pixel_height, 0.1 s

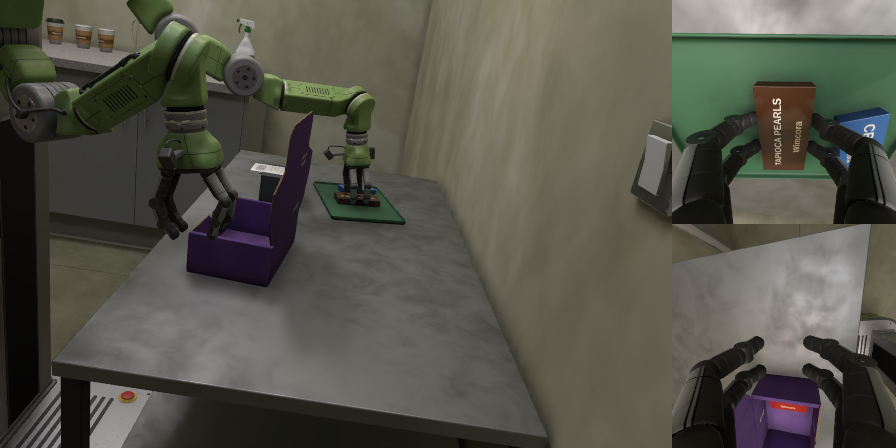R -164 342 859, 17 99 -3, -98 17 12, 43, tips 19 -29 147, 18 30 146, -18 30 147, -18 -30 147. L 128 472 1578, 15 99 2, -18 0 98, 53, tips 18 34 146, 18 -35 146, -18 -34 146, -18 35 147. Base. Camera 496, 5 34 94, 99 -15 0

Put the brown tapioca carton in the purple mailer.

R196226154500500500501t500500500i500500500m500500500r500500499 L357187047500500500485t500491499i500516497m500514498r500485498 B500500500
